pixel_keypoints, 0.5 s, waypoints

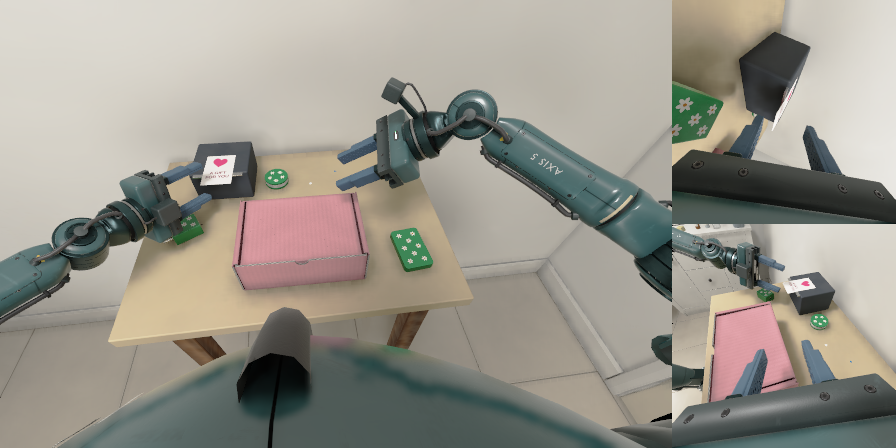R 16 -92 529, -81 27 52, 4 -86 51, 49. L -262 -77 592, 49 -51 70, -3 -82 -57, 56. Base. Head -8 50. Camera 496, 0 -64 -77

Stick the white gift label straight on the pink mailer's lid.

R574375501508442500509396500 L318468524368398521378451520 B500500500
